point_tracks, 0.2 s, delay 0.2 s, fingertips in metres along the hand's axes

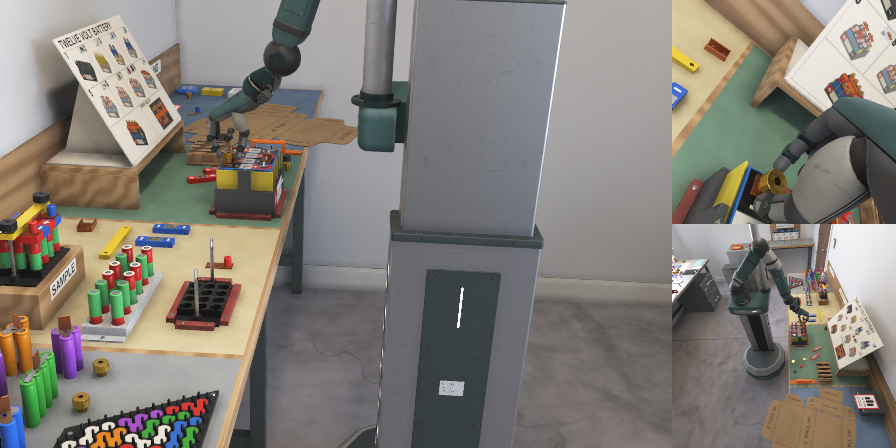R -229 -152 1633, -3 92 38, -97 -12 21, 14, tips 16 26 124, 16 66 125, 7 44 73. Base. Camera 1431, 4 -93 -37
0: (226.0, 95.7, 1.587)
1: (234.7, 152.3, 1.629)
2: (219.6, 150.7, 1.636)
3 thumb: (0.016, 0.026, 0.124)
4 index: (0.016, 0.066, 0.125)
5 middle: (0.007, 0.044, 0.073)
base: (0.000, 0.000, 0.000)

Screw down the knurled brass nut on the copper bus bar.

0: (225.9, 95.7, 1.587)
1: (231.7, 152.0, 1.631)
2: (222.7, 151.0, 1.635)
3 thumb: (0.003, 0.037, 0.124)
4 index: (0.029, 0.057, 0.125)
5 middle: (0.007, 0.044, 0.072)
